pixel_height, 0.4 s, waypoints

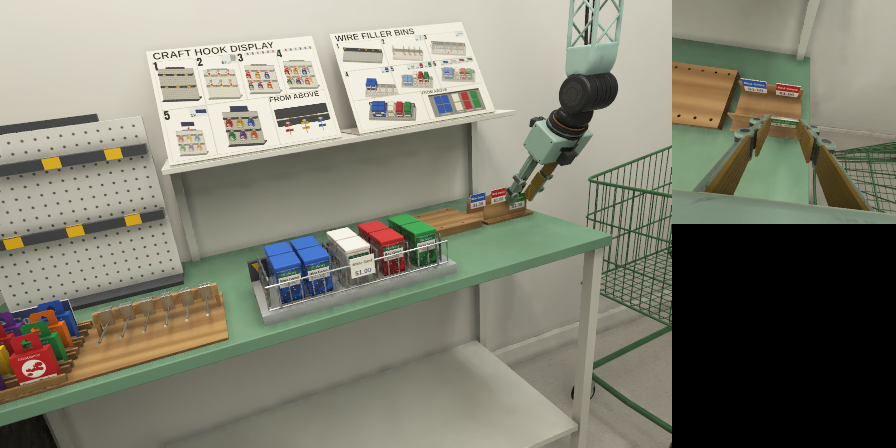R 497 355 1139, -18 82 55, 95 0 31, 53. Base. Camera 425, -4 32 95, 99 12 0

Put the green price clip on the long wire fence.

R522174129500500500491 B500500500
